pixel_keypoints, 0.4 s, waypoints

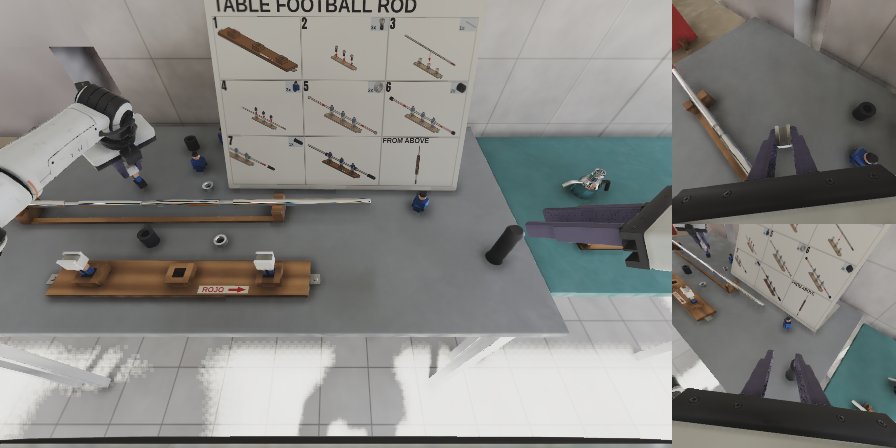R 332 -2 465, -41 -2 91, 82 -45 35, 38. L -505 -136 716, -45 22 86, 61 -63 48, 23. Base. Head 0 52. Camera 1351, 0 -62 -79

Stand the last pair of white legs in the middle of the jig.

R810499499 L272372433300404447291409466 B500500500 E500500
